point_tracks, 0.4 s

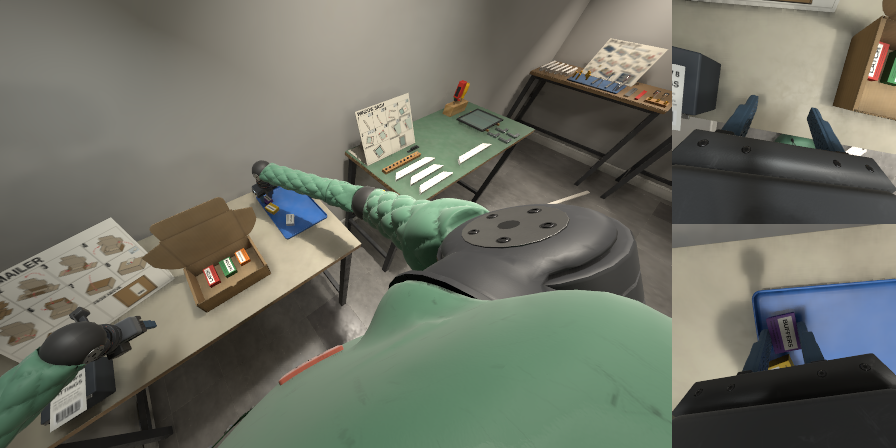R -352 -132 1134, -19 45 87, 70 -56 44, 36. L -568 313 638, -23 34 91, 80 -47 37, 70. Base. Camera 845, 1 -62 -79
0: (263.5, 182.6, 1.030)
1: (260.8, 199.8, 1.122)
2: (270.2, 194.2, 1.147)
10: (105.5, 338.4, 0.528)
11: (152.7, 322.8, 0.655)
12: (117.0, 343.3, 0.621)
base: (0.000, 0.000, 0.000)

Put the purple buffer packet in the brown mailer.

0: (263.1, 178.1, 0.995)
1: (261.2, 195.7, 1.090)
2: (269.2, 191.0, 1.110)
10: (105.6, 338.4, 0.528)
11: (152.7, 322.7, 0.655)
12: (117.1, 343.2, 0.621)
